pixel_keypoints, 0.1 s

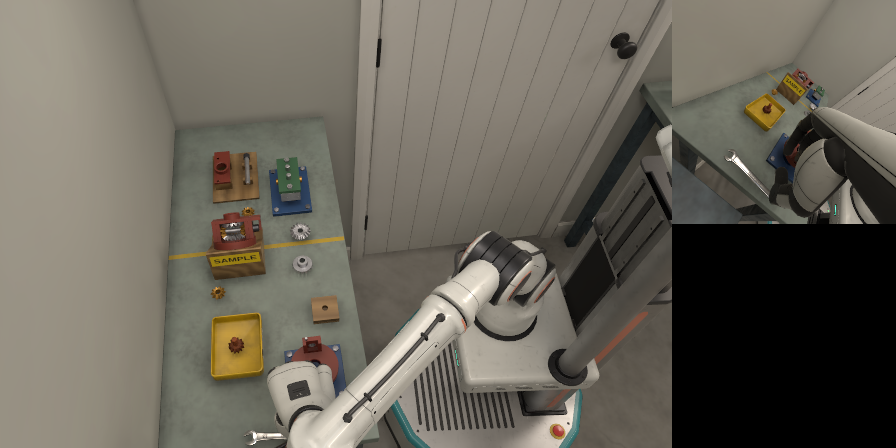R -83 355 1017, -1 57 82, -27 -79 55, 13, tips 24 43 154, 25 91 156, 9 63 103, -14 57 93, -31 56 82. Base. Camera 1147, 0 -59 -81

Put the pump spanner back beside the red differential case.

R459737481465779485459758481t500500500i500500500m500499502r500500501l500500501 B500500500
